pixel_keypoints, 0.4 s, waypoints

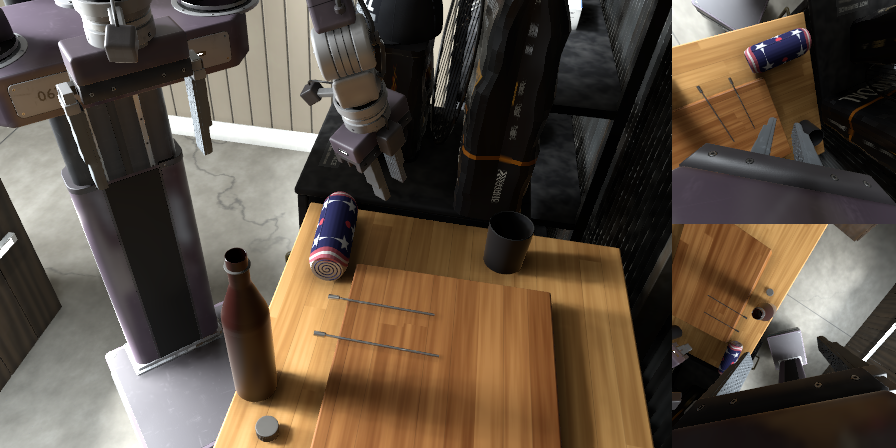R -205 -75 671, 0 74 68, -85 36 -40, 110. L 82 -64 913, 28 55 79, 64 -71 28, 28. Camera 818, 0 -74 -68

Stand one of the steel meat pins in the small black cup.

R293254499371375499260430500 L454511583510531557500573561
